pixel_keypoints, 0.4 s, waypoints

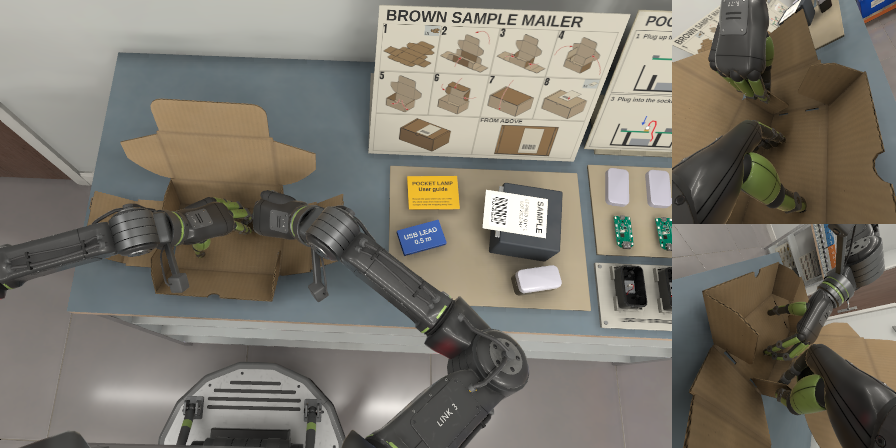R -101 -16 1000, 4 -20 98, -100 -6 3, 0, tips 14 41 124, 17 53 125, 7 45 62, -10 42 56, -22 42 51. L -216 31 1039, 1 30 95, -85 50 -15, 84, tips 15 3 125, 21 -96 127, 4 -96 125, -12 -100 122, -28 -99 105. Base. Camera 1014, 0 -31 -95

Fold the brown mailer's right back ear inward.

R435521511450500510440499510t506521491i503479490m500500500r501499501l500500500 L372499511368543512407508508t500493501i500499500m500499501r500500500l501500500 B500500500
